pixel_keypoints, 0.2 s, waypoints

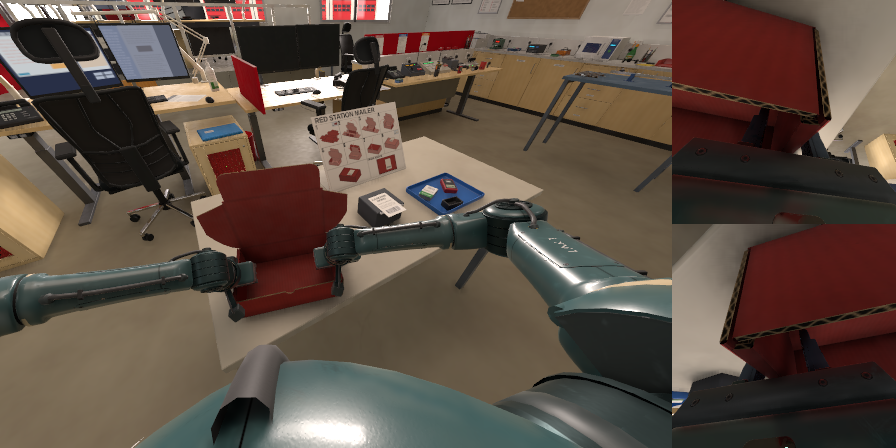R -9 110 652, -10 32 94, -97 17 -16, 42. L -253 153 604, -11 32 94, -97 17 -17, 40. Base. Head -16 43. Camera 549, 0 -73 -68

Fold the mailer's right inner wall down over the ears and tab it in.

R501536468513544480479555468 L386572470392582477413576475 B500500500 E501500
